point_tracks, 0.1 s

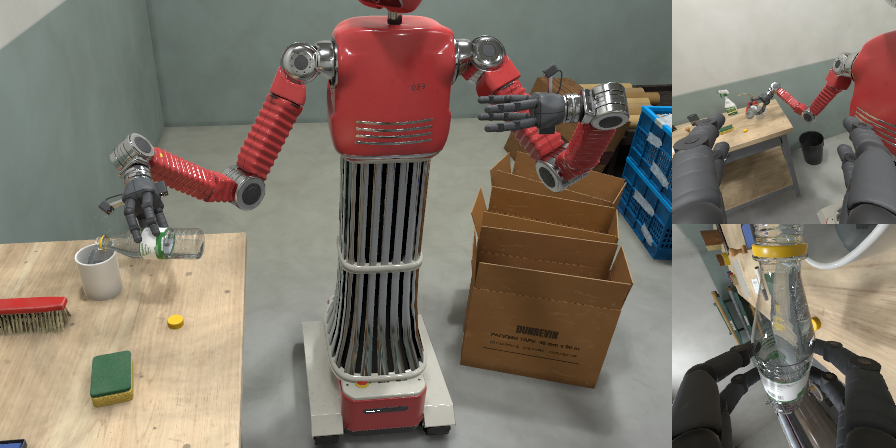R -366 36 1181, 34 80 -50, 10 50 86, 50, tips 18 -33 146, 18 33 146, -18 33 146, -18 -34 146. L 314 -229 1226, -99 3 15, 14 -32 94, 126, tips 18 74 147, 18 -74 147, -18 -74 147, -18 74 147. Camera 790, 1 -85 -53
0: (140.9, 194.5, 1.241)
1: (145.2, 232.5, 1.151)
2: (158.0, 249.0, 1.211)
3: (0.018, -0.033, 0.146)
4: (0.018, 0.033, 0.146)
5: (-0.018, 0.033, 0.146)
6: (-0.018, -0.034, 0.146)
10: (546.9, 108.9, 1.207)
11: (483.0, 107.4, 1.294)
12: (490.4, 117.8, 1.157)
13: (0.018, 0.074, 0.147)
14: (0.018, -0.074, 0.147)
15: (-0.018, -0.074, 0.147)
16: (-0.018, 0.074, 0.147)

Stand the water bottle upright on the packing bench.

0: (140.6, 194.2, 1.240)
1: (146.5, 233.9, 1.157)
2: (156.7, 246.9, 1.204)
3: (0.018, -0.020, 0.143)
4: (0.018, 0.013, 0.142)
5: (-0.018, 0.012, 0.141)
6: (-0.018, -0.016, 0.142)
10: (547.0, 108.9, 1.208)
11: (483.1, 107.5, 1.294)
12: (490.5, 117.7, 1.157)
